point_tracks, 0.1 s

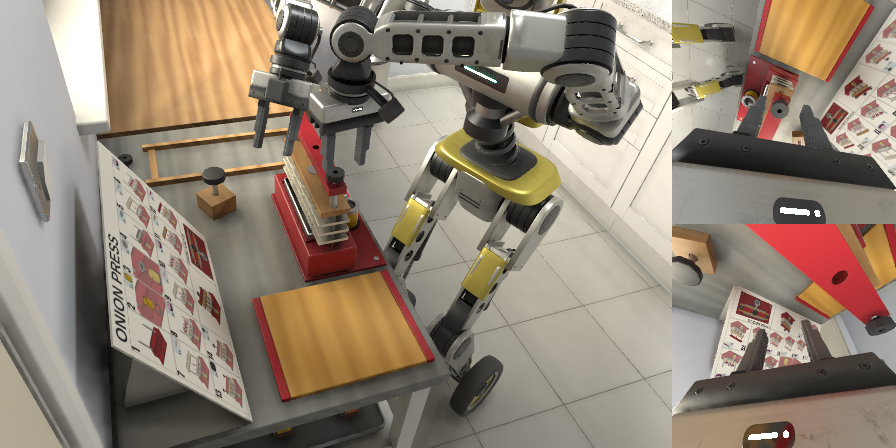R -112 -141 988, -23 95 22, 94 28 -22, 48. L 13 -102 888, -6 74 67, -88 27 -38, 47. Base. Camera 801, 6 -74 -67
0: (286.3, 76.6, 0.961)
1: (255.1, 139.6, 0.996)
2: (289.6, 148.9, 0.981)
10: (349.2, 92.3, 0.808)
11: (324.4, 164.2, 0.875)
12: (361.2, 154.7, 0.901)
base: (0.000, 0.000, 0.000)

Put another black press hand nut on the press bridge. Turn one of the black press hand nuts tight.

0: (266.6, 78.8, 0.994)
1: (234.4, 137.1, 1.034)
2: (264.6, 148.7, 1.013)
10: (341.7, 97.4, 0.837)
11: (320.3, 168.6, 0.901)
12: (352.1, 155.4, 0.934)
